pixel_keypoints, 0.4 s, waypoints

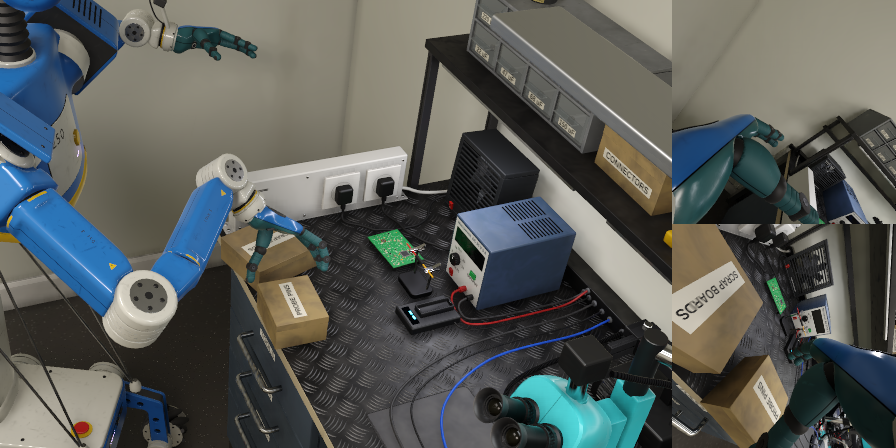R -92 92 1739, 10 98 16, 93 -15 33, 96, tips 15 -23 117, 21 117 118, 4 117 119. L -223 -375 2042, 77 49 -41, -58 26 -77, 96, tips 15 12 123, 21 -106 124, 4 -106 125. Base. Camera 2008, 9 -79 -60

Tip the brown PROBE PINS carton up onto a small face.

R443514512422615512479598512t500500500i500500499m500501500 L360211500380249500415239500 B500500500
